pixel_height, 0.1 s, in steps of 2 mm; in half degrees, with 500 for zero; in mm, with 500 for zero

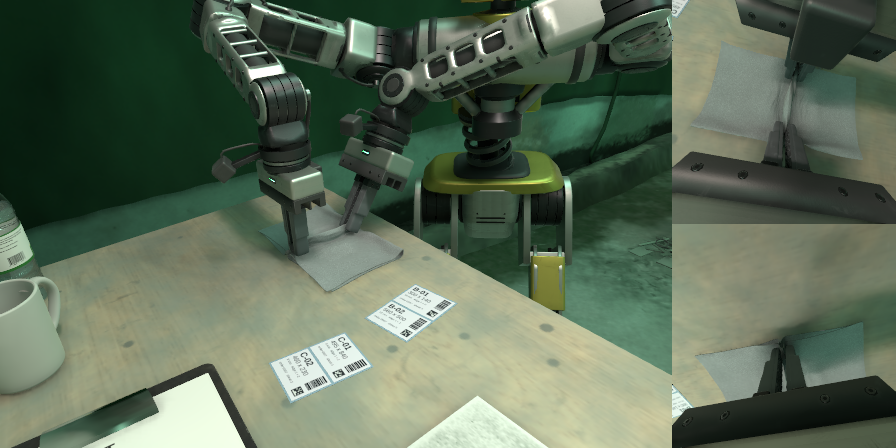R -89 341 624, -1 100 -1, -53 0 85, 7. L -11 338 672, -46 84 -29, -53 0 85, 6. Camera 1255, -4 45 89, 100 10 0

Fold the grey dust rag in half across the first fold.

R297245455501500499498 L350224456501500499499
